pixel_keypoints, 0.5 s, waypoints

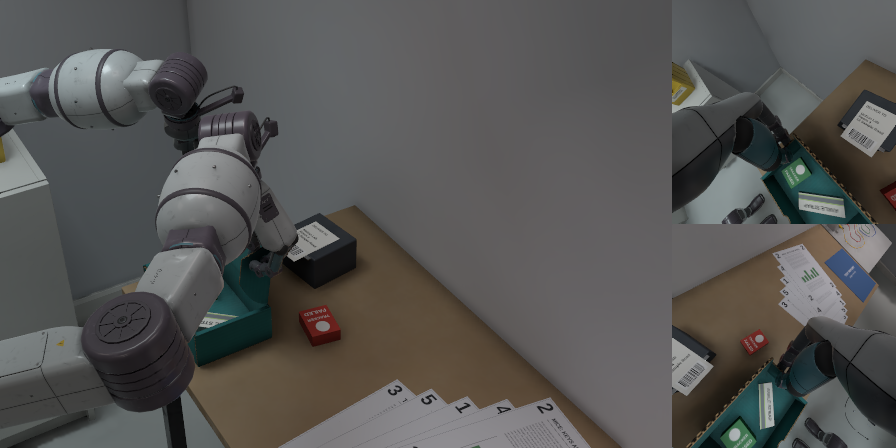R -132 57 1692, -26 55 79, 67 70 -26, 1, tips 22 45 153, 29 68 156, 6 65 153. L -247 -56 1844, 15 96 24, 25 19 -95, 0, tips 22 -47 153, 30 -69 156, 6 -66 153. Base. Camera 1235, 0 -81 -59

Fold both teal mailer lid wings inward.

R406509495400555500405563501t502514495i500487495m500498499 L335385489356477490356472494t501488496i499513495m500502499 B500500500
